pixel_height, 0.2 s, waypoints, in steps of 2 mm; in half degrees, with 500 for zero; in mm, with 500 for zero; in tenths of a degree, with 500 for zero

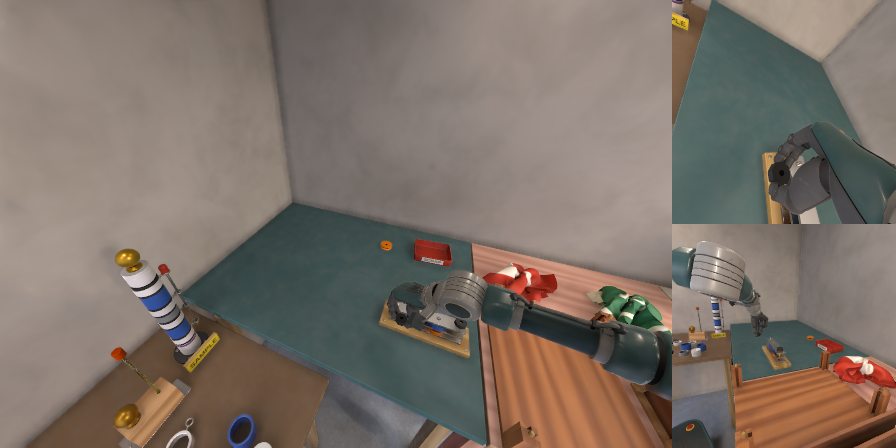R 173 550 352, 1 100 -1, -54 1 84, 23, tips 15 25 124, 24 62 125, 7 64 125, -10 43 56, -22 42 51. Base. Camera 1453, 0 57 82, 100 0 0

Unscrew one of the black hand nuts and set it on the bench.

R399325446500520500486t502518495i498491497m500491496r500500500l501499500 B500500500
